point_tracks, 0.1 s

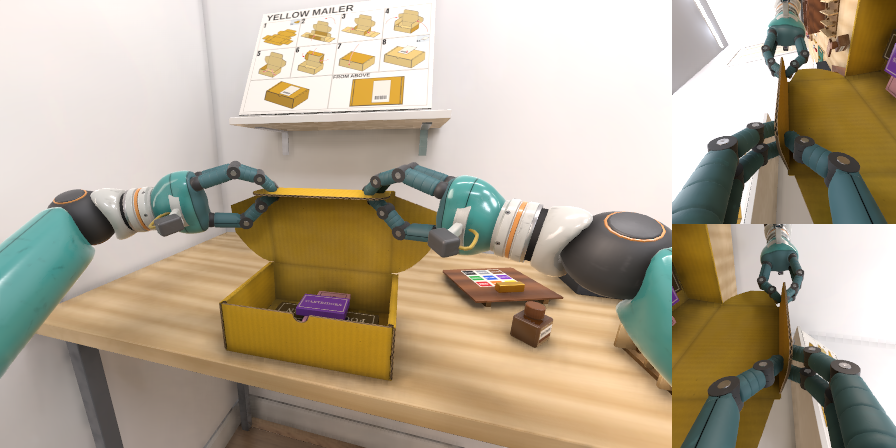R 57 -37 370, -76 -27 60, -5 -89 -46, 0, tips 0 -8 145, 12 10 146, -12 6 145. L -102 -47 407, 96 -17 21, 5 88 48, 0, tips 0 7 145, 12 -11 146, -12 -5 145. Base. Head 13 15. Camera 1068, 0 -97 -25
0: (471.4, 218.4, 0.298)
1: (377.4, 202.1, 0.374)
2: (377.8, 188.3, 0.365)
3: (0.000, -0.008, 0.145)
4: (0.012, 0.010, 0.146)
5: (-0.012, 0.006, 0.145)
10: (178.9, 203.7, 0.382)
11: (267.6, 197.6, 0.412)
12: (265.3, 185.0, 0.402)
13: (0.000, 0.007, 0.145)
14: (0.012, -0.011, 0.146)
15: (-0.012, -0.005, 0.145)
base: (0.000, 0.000, 0.000)
head: (0.226, 0.255)

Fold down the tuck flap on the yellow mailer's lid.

0: (466.6, 240.5, 0.313)
1: (377.4, 211.8, 0.384)
2: (377.4, 200.1, 0.371)
3: (0.000, 0.006, 0.138)
4: (0.012, -0.002, 0.141)
5: (-0.012, -0.005, 0.140)
10: (186.7, 221.3, 0.398)
11: (270.3, 205.8, 0.421)
12: (266.8, 195.4, 0.408)
13: (0.000, -0.005, 0.138)
14: (0.012, 0.002, 0.142)
15: (-0.012, 0.005, 0.140)
head: (0.227, 0.257)
